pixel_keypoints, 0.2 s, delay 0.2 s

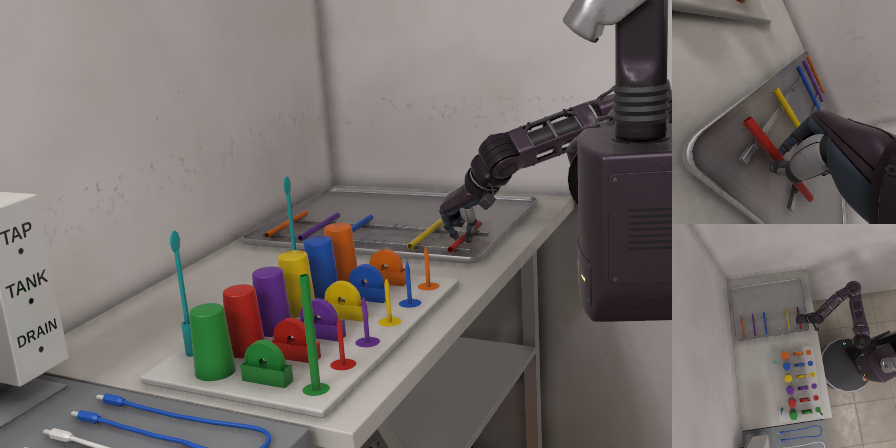R 240 24 1680, 24 81 54, -88 -6 48, 1, tips 12 29 105, 13 49 106, 5 37 59, -8 34 53, -18 33 48. Base. Camera 555, -9 -95 -29

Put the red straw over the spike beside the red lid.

R610421489624504487616504485t501511497i501491497m500500495r500500497l500501497 B500500500
